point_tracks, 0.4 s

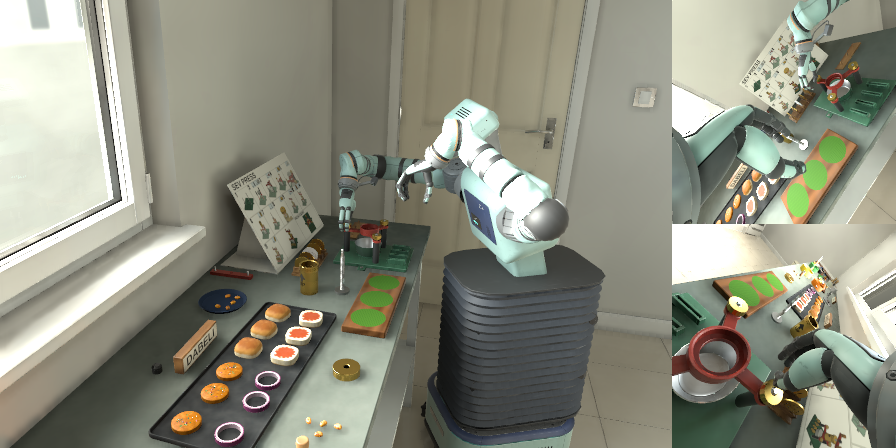R 36 5 1721, 0 94 35, -27 34 -90, 18, tips 10 35 101, 18 66 105, 3 66 105. L 206 -68 1414, -1 93 37, 86 20 -47, 40, tips 13 -13 105, 18 -66 106, 3 -66 105. Base. Camera 1531, 1 -93 -36
0: (346.9, 188.0, 1.679)
1: (348.0, 222.6, 1.738)
2: (345.0, 226.7, 1.704)
3: (0.010, 0.035, 0.101)
4: (0.018, 0.066, 0.105)
5: (0.003, 0.066, 0.105)
10: (418.0, 151.1, 1.370)
11: (425.8, 198.6, 1.400)
12: (404.2, 194.6, 1.428)
13: (0.013, -0.013, 0.105)
14: (0.018, -0.066, 0.106)
15: (0.003, -0.066, 0.105)
base: (0.000, 0.000, 0.000)

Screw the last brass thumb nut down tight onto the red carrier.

0: (345.3, 185.5, 1.687)
1: (348.3, 217.2, 1.770)
2: (341.2, 226.9, 1.689)
3: (0.000, -0.017, 0.098)
4: (0.018, 0.067, 0.105)
5: (0.003, 0.065, 0.105)
10: (416.8, 150.6, 1.374)
11: (424.8, 198.1, 1.403)
12: (403.1, 194.1, 1.432)
14: (0.018, -0.065, 0.105)
15: (0.003, -0.065, 0.105)
